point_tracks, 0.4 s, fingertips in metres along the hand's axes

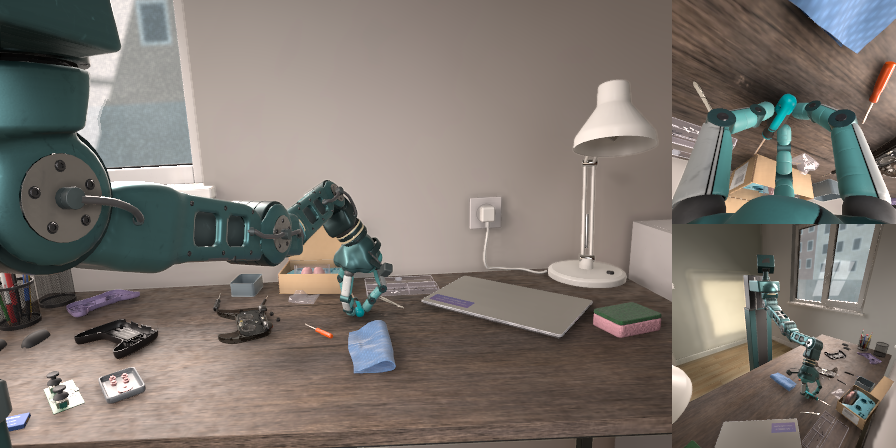R 42 173 974, -3 94 34, -100 0 -6, 24, tips 0 -22 152, 17 10 151, -16 9 151. Camera 397, -6 -98 -21
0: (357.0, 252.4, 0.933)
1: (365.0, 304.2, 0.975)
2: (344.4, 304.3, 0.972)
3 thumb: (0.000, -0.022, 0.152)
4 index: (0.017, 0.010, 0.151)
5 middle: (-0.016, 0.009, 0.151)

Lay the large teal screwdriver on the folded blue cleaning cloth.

0: (356.1, 235.1, 0.895)
1: (360.8, 289.7, 0.936)
2: (346.6, 289.8, 0.935)
3 thumb: (0.000, -0.013, 0.148)
4 index: (0.012, 0.005, 0.149)
5 middle: (-0.011, 0.003, 0.148)
